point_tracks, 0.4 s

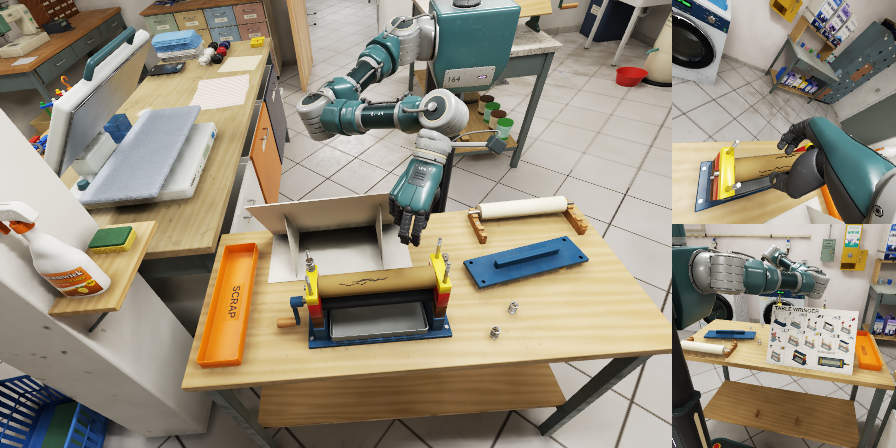R 161 15 676, 7 73 68, -54 60 -59, 34, tips 15 22 125, 23 71 125, 6 71 125, -10 40 66, -21 40 59. Base. Camera 1630, -10 -70 -71
0: (423.0, 180.4, 0.595)
1: (422.3, 222.2, 0.692)
2: (411.1, 239.0, 0.660)
3: (0.015, 0.022, 0.125)
4: (0.023, 0.071, 0.125)
5: (0.006, 0.071, 0.125)
6: (-0.010, 0.040, 0.066)
7: (-0.021, 0.040, 0.059)
base: (0.000, 0.000, 0.000)

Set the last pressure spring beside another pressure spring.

0: (353.5, 184.1, 0.607)
1: (361.9, 224.6, 0.704)
2: (349.2, 241.6, 0.671)
3: (0.015, 0.022, 0.124)
7: (-0.021, 0.039, 0.059)
